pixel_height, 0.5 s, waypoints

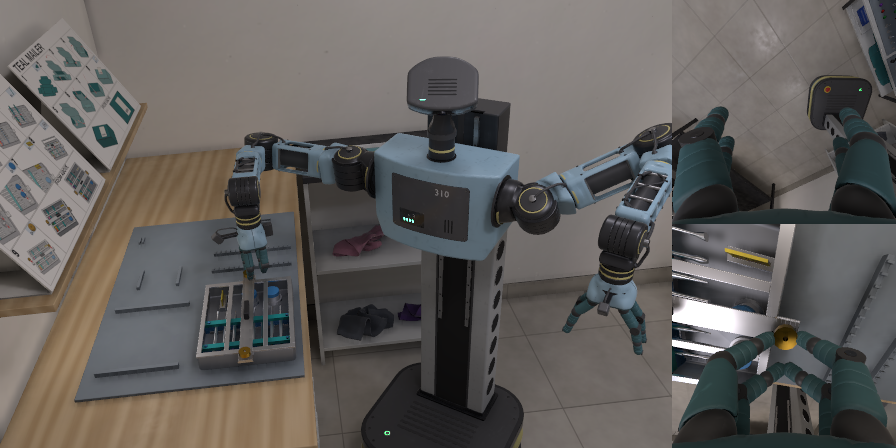R -257 912 1322, -1 100 0, -31 0 95, 18, tips 18 -15 131, 19 19 131, -19 6 127, -19 -6 127. L 469 869 985, 0 100 0, -85 0 53, 112, tips 19 66 131, 19 -66 131, -19 -66 131, -19 66 131. Base. Camera 980, -3 51 86, 100 6 0

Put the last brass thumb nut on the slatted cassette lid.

R254268068500465500505t500497500i500504500m500503500r500496500 L603331110 B500500500
